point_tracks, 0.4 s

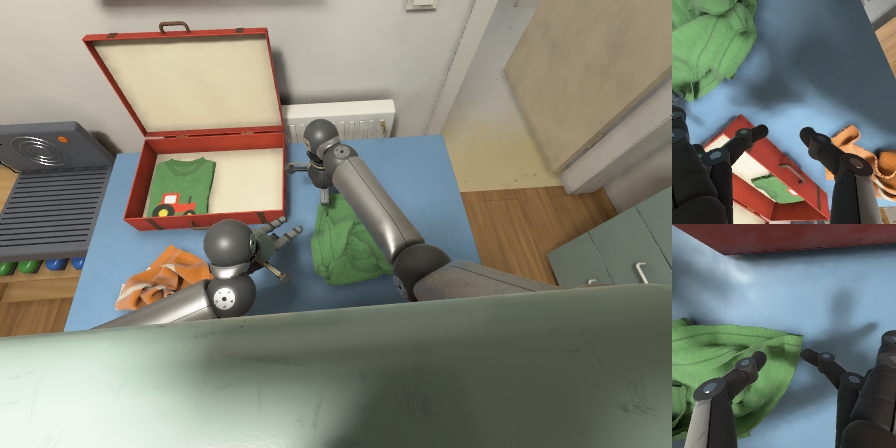R -34 -91 865, -1 42 91, -8 -91 42, 40, tips 0 -30 145, 23 102 129, 0 28 147, -23 99 132. L -171 77 700, -2 20 98, -65 74 -16, 36, tips 0 28 145, 23 -102 129, 0 -26 147, -23 -98 133. Base. Head -5 64. Camera 794, 0 -44 -90
0: (321.8, 167.0, 0.756)
1: (323.8, 200.5, 0.853)
2: (322.6, 182.5, 0.878)
3: (0.000, -0.030, 0.145)
4: (0.023, 0.102, 0.129)
5: (0.000, 0.028, 0.147)
6: (-0.023, 0.099, 0.132)
10: (248.3, 250.4, 0.582)
11: (253.6, 265.1, 0.695)
12: (270.1, 246.9, 0.704)
13: (0.000, 0.028, 0.145)
14: (0.023, -0.102, 0.129)
15: (0.000, -0.026, 0.147)
16: (-0.023, -0.098, 0.133)
base: (0.000, 0.000, 0.000)
head: (-0.083, 1.115)

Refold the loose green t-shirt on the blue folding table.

0: (322.7, 166.7, 0.757)
1: (324.6, 200.2, 0.853)
2: (323.3, 182.3, 0.878)
4: (0.023, 0.102, 0.130)
5: (0.000, 0.029, 0.147)
6: (-0.023, 0.103, 0.129)
10: (249.4, 250.0, 0.582)
11: (254.4, 264.7, 0.695)
12: (271.0, 246.4, 0.705)
14: (0.023, -0.103, 0.129)
16: (-0.023, -0.102, 0.129)
